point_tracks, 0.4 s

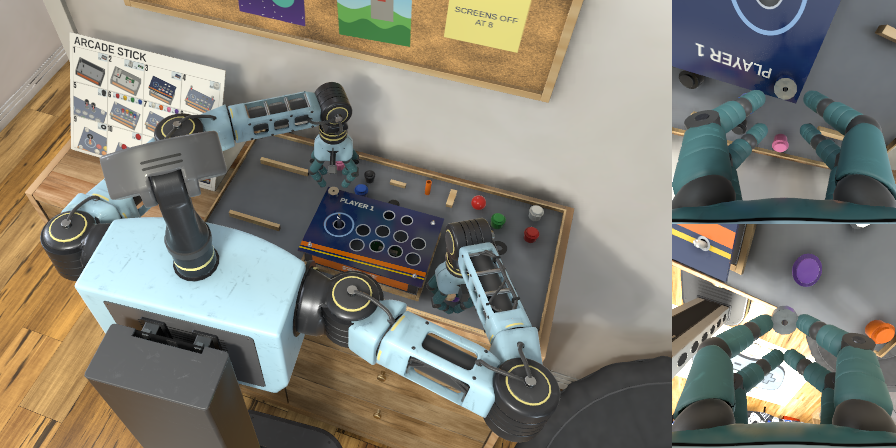R 234 156 1288, 2 59 81, 100 -8 4, 19, tips 19 -16 131, 19 18 131, -19 7 128, -19 -8 128. L -4 -109 1457, 1 59 81, -100 -2 3, 34, tips 19 25 131, 19 -25 131, -19 -25 131, -19 25 131. Base. Camera 1227, -1 -59 -81
0: (459.3, 268.7, 1.191)
1: (441.5, 301.0, 1.288)
2: (460.4, 299.4, 1.289)
3: (0.019, -0.016, 0.131)
4: (0.019, 0.018, 0.131)
5: (-0.019, 0.007, 0.128)
6: (-0.019, -0.008, 0.128)
10: (332.5, 138.5, 1.360)
11: (321.6, 174.9, 1.457)
12: (345.2, 175.4, 1.456)
13: (0.019, 0.025, 0.131)
14: (0.019, -0.025, 0.131)
15: (-0.019, -0.025, 0.131)
16: (-0.019, 0.025, 0.131)
base: (0.000, 0.000, 0.000)

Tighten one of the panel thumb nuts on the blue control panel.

0: (453.1, 262.3, 1.192)
1: (441.1, 297.9, 1.284)
2: (448.8, 290.9, 1.294)
3: (0.019, -0.007, 0.128)
4: (0.019, 0.002, 0.125)
5: (-0.019, 0.003, 0.127)
6: (-0.019, -0.006, 0.127)
10: (332.4, 138.5, 1.360)
11: (321.5, 174.9, 1.457)
12: (345.1, 175.4, 1.456)
14: (0.019, -0.025, 0.132)
15: (-0.019, -0.025, 0.132)
16: (-0.019, 0.025, 0.132)
